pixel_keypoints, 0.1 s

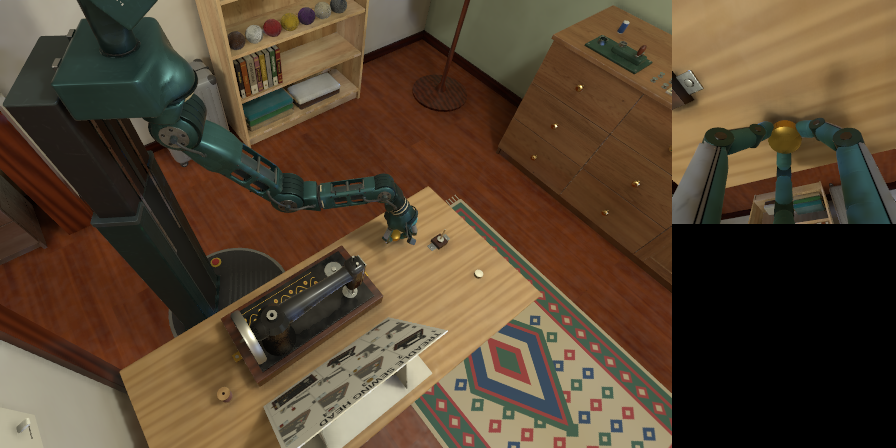R 193 33 1274, -3 50 87, -96 -24 11, 29, tips 0 -22 151, 21 12 151, -20 12 151. Base. Camera 1113, 3 -55 -84

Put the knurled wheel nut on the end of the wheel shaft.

R552479493552504500541501497t500525487i470482480m530482480 B500500500
